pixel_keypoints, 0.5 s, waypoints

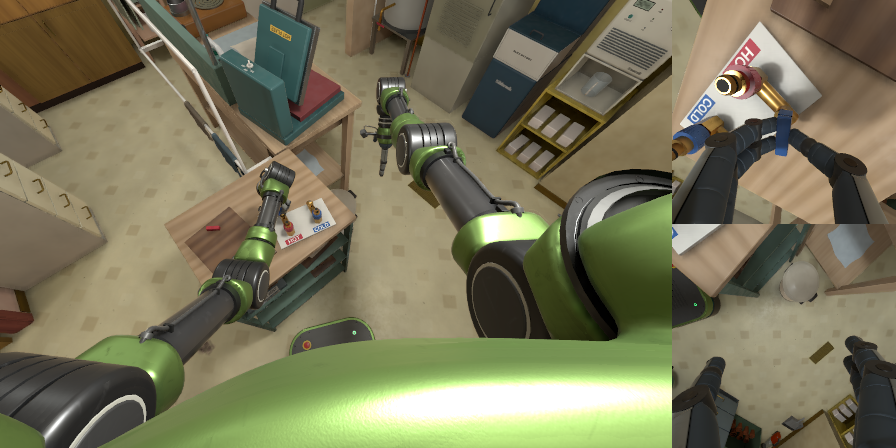R 164 -256 961, -1 35 94, -3 -94 35, 126, tips 0 -75 146, 12 74 147, -12 74 147. L -215 -62 988, 9 45 89, -93 -29 23, 7, tips 0 11 144, 12 -13 147, -12 -13 146. Base. Camera 956, 0 -44 -90

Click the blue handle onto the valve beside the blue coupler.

R549364500 L451435508459461505462465505t500469480i500531482m500531483 B500500500
